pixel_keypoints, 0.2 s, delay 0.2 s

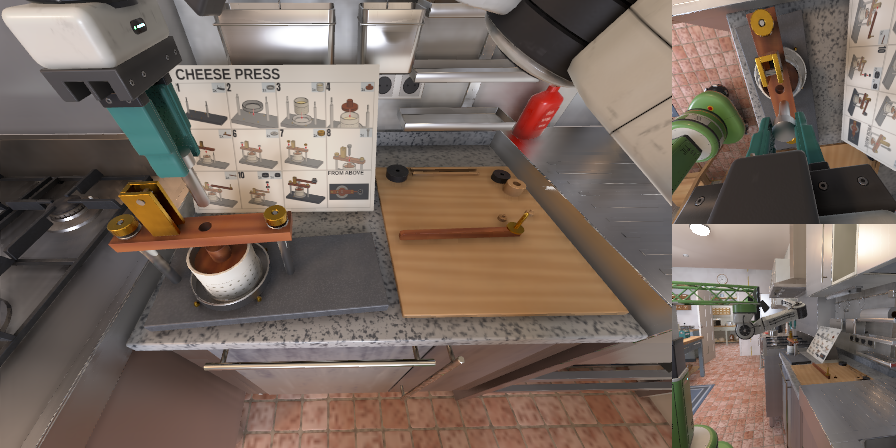R -170 -74 258, 0 66 75, -5 -75 66, 27. Base. Head -14 48. Camera 411, 0 -67 -74

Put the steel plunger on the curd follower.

R264239592333444576345415545 B500500500
